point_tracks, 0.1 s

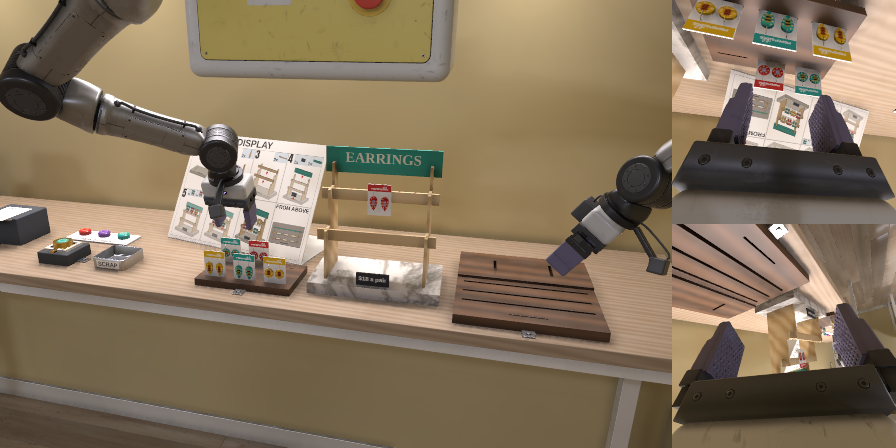R 397 51 943, -45 65 61, -64 24 -73, 94. L -213 -11 1182, 7 78 62, -97 -9 23, 59. Base. Camera 508, 0 -95 -32
0: (623.5, 205.5, 0.870)
1: (580.2, 244.1, 0.985)
2: (557.7, 263.1, 0.902)
10: (223.7, 170.2, 1.108)
11: (217.5, 216.2, 1.191)
12: (252.2, 219.4, 1.173)
base: (0.000, 0.000, 0.000)

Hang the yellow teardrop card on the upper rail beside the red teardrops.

0: (623.5, 205.5, 0.870)
1: (580.3, 244.1, 0.985)
2: (557.8, 263.1, 0.902)
10: (204.9, 183.3, 1.120)
11: (200.3, 227.9, 1.203)
12: (234.2, 231.4, 1.184)
